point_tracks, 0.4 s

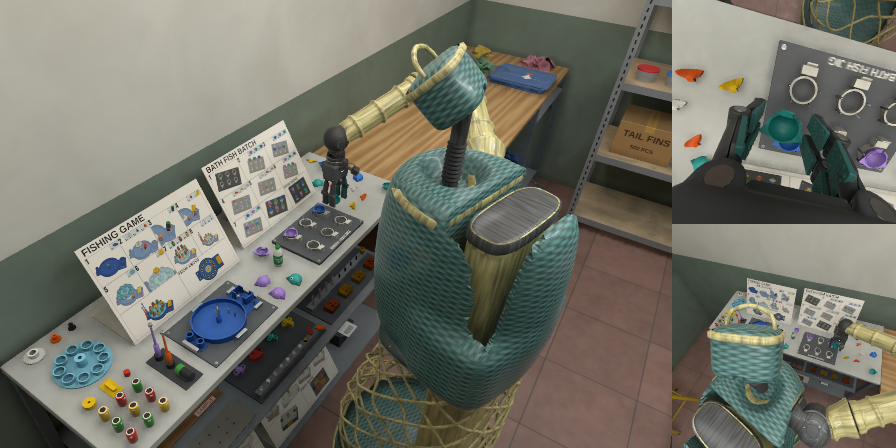R -4 -97 1835, -2 79 61, -59 48 -64, 57. Camera 1137, 3 -79 -61
0: (334.6, 166.8, 1.761)
1: (340.3, 190.9, 1.859)
2: (327.4, 200.7, 1.810)

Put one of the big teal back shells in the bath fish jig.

0: (309.6, 176.5, 1.725)
1: (315.5, 201.0, 1.822)
2: (303.6, 210.5, 1.775)
